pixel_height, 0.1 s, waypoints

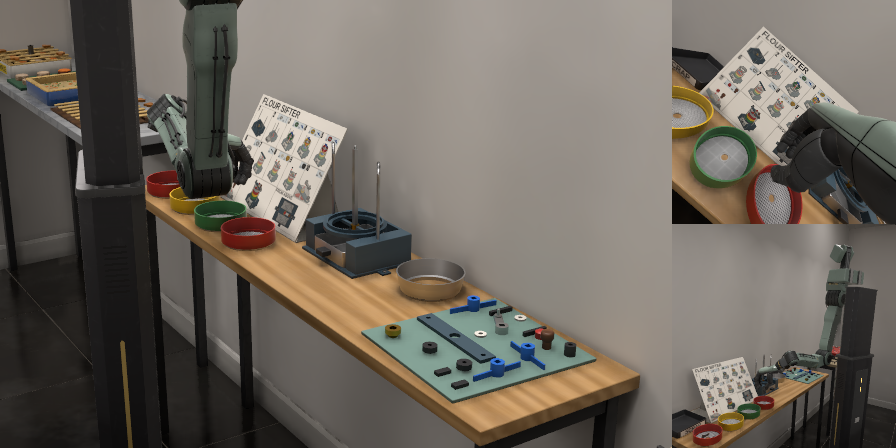R -268 823 2534, 17 98 13, 74 -21 64, 23, tips 20 35 148, 27 77 150, 5 78 150, -16 79 145. Base. Camera 966, 0 35 94, 100 0 0

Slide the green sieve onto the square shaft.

R205192100501496500502t500499501i500501500m500499500r500500500 B500500501
